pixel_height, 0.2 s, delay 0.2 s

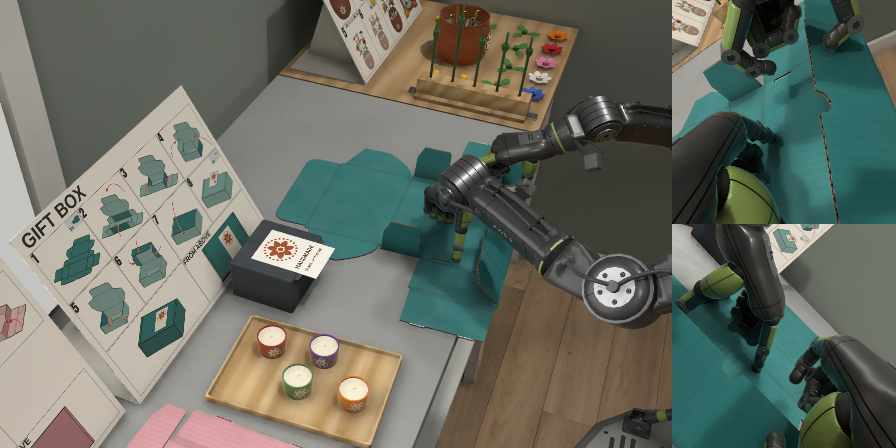R 299 898 1149, -32 95 3, -95 -32 3, 31, tips 17 16 107, 16 79 108, 6 43 74, -10 40 66, -22 39 60. L 220 936 1069, -1 100 -1, 0 -1 -100, 73, tips 16 12 123, 13 -108 122, 6 -43 74, -10 -40 66, -21 -39 59. Base. Camera 948, 1 65 76, 100 -1 0

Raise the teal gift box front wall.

R505185055500500500498t498502499i500500500m500500500r500500500l500500500 L452240000499501499485t494495501i506503502m500500500r500500500l500500500
